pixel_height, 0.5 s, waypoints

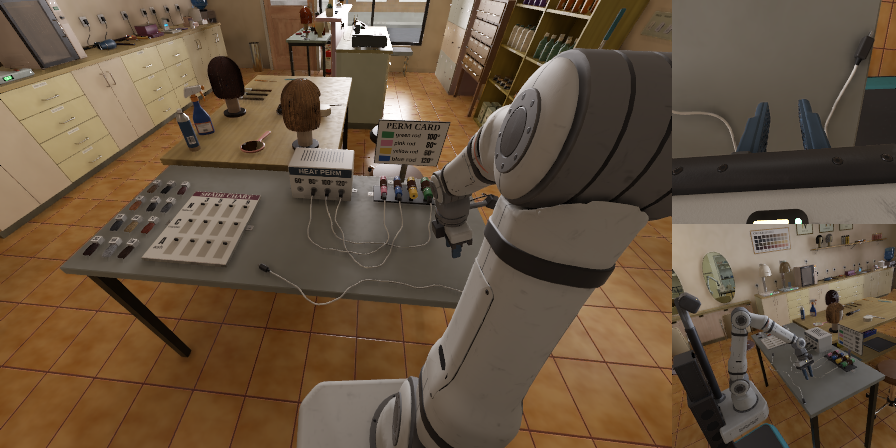R 314 522 449, 32 95 3, 8 0 -100, 29. Base. Camera 609, 0 69 72, 100 0 0

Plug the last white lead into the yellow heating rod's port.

R488286052500568499500 B500500500
